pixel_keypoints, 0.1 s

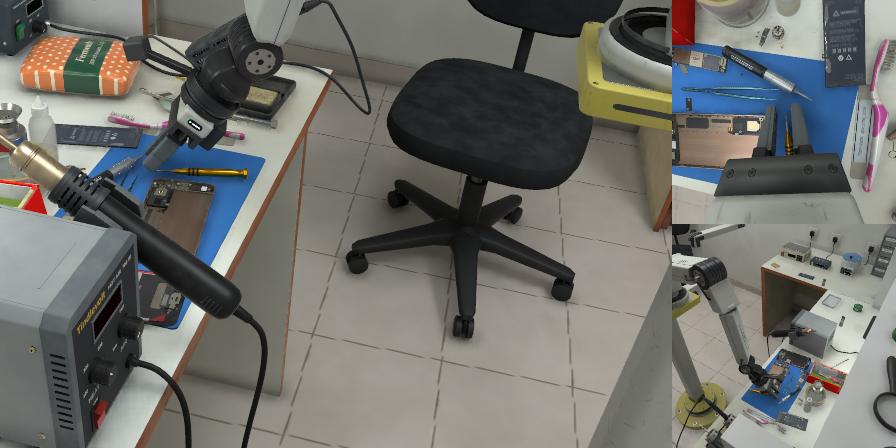R -220 -84 1006, -68 61 40, -7 -60 80, 16. Camera 581, 11 -80 -59

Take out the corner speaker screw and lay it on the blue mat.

R380302502317412502320389502
